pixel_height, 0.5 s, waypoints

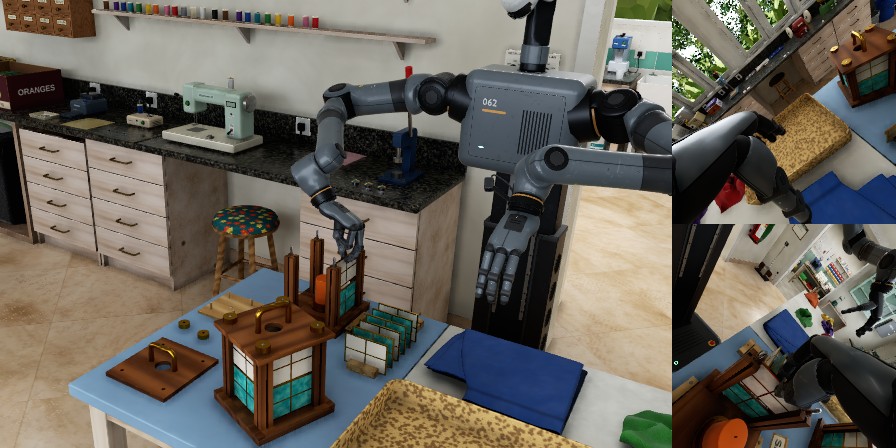R 48 646 1414, -2 98 -18, 90 -6 -43, 0, tips 17 42 123, 24 56 125, 6 54 125, -14 43 57. L 324 542 1092, 0 100 0, 53 0 85, 96, tips 17 13 122, 29 -106 123, 6 -107 125, -18 -107 121. Base. Camera 824, 1 37 93, 100 -3 0

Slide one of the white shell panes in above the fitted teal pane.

R346258169501500500500t502510496i499493498m500494497r500499500 L496280282499500500500 B500500501
